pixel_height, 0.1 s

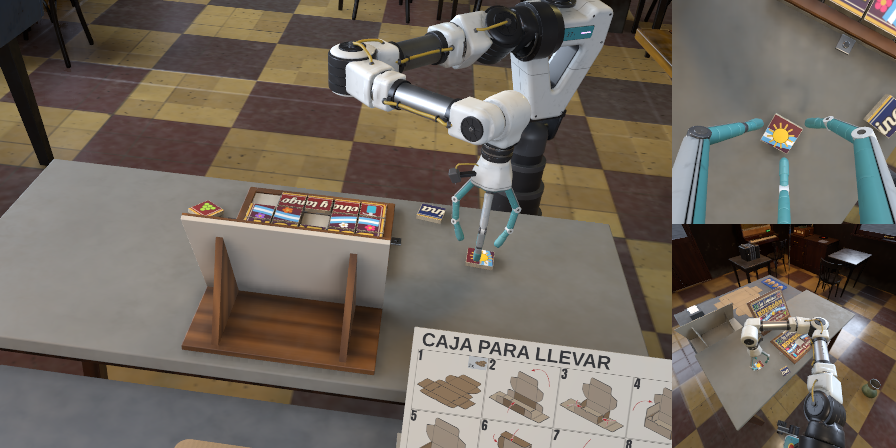R 347 897 1341, 0 100 0, 22 0 97, 72, tips 0 -42 199, 37 22 200, -37 21 200. Base. Camera 936, 3 54 84, 100 -6 0

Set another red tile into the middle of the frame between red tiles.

R482247033500500500499t500501500i500500500m499500499 B500500500
